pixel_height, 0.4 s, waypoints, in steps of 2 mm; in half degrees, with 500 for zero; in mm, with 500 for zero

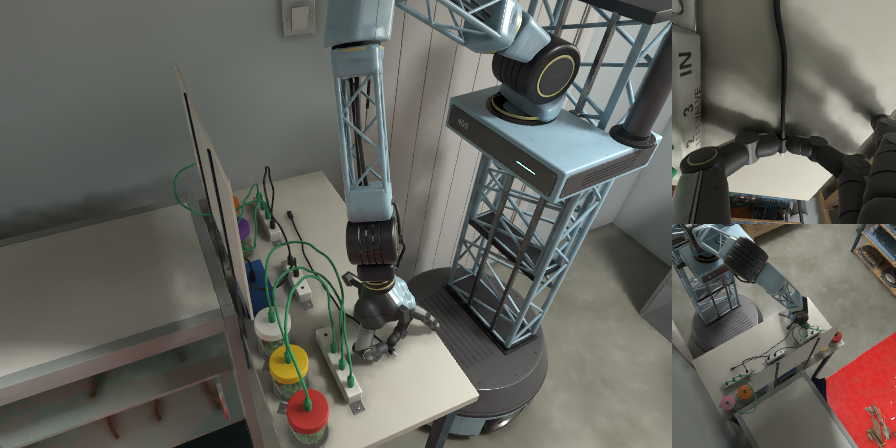R 119 821 538, 17 98 -11, 76 -6 65, 6, tips 0 -17 158, 30 112 166, 0 12 160, -30 106 171. Camera 1678, 1 67 74, 100 -1 0

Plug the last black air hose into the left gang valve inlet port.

R388324456499500500494t500516489i500487508m500475482r500494504
